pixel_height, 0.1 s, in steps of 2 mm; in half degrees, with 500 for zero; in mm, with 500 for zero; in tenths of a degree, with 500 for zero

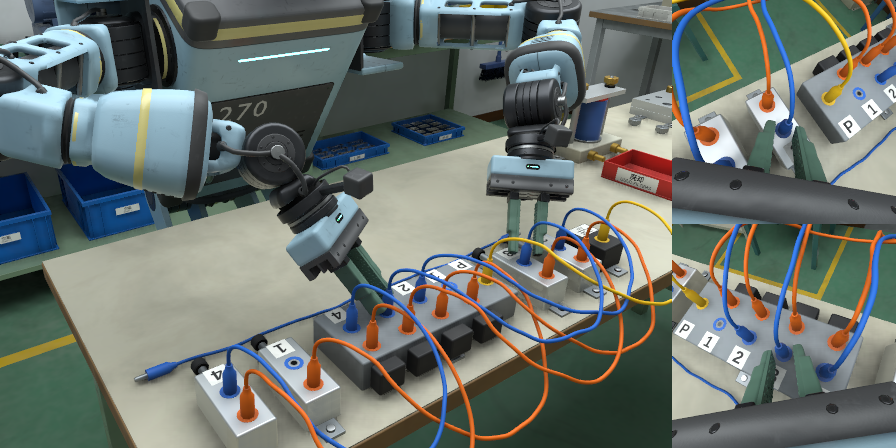R 55 413 597, 61 77 -21, -33 0 -94, 22. L 267 413 725, -10 77 -63, -99 -1 15, 22. Base. Camera 1274, 1 47 88, 100 -1 0

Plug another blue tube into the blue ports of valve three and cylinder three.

R365279440500500500500 L525227440500500500500 B500500500
